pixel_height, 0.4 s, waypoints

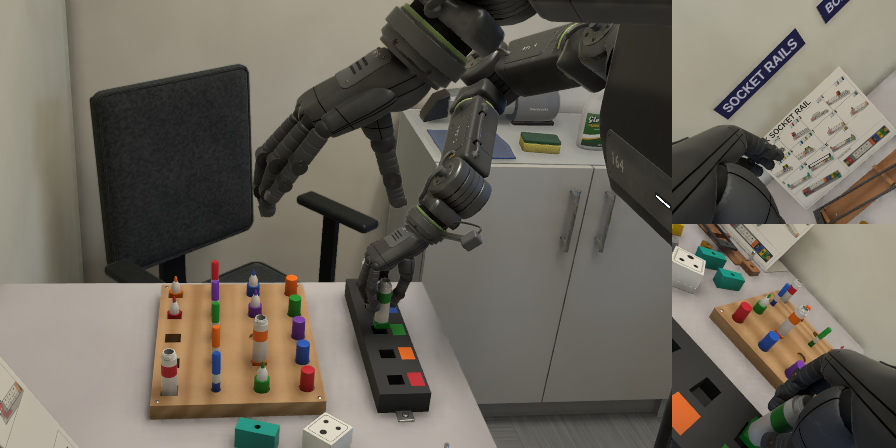R 119 637 1066, -3 100 -2, -96 -4 -27, 15, tips 12 26 104, 20 53 106, 5 53 105, -8 34 53, -18 33 48. L 17 254 578, 0 100 0, 99 0 13, 81, tips 13 10 103, 18 -89 104, 3 -90 105, -11 -90 102, -24 -88 86. Base. Camera 720, 3 43 90, 100 -7 0

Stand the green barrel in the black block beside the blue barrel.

R382303077500500500485t500504499i500497499m500499499r500500500l500500500 L332194465500500500500 B500500500
